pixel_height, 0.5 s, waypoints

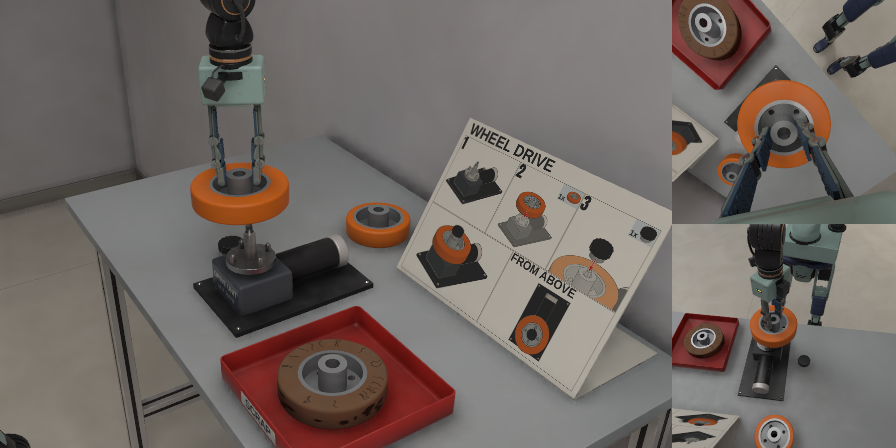R -154 544 1134, 0 100 1, -100 0 -5, 41. Base. Camera 779, 0 49 87, 100 0 0

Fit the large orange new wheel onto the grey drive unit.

R244186216500500500489
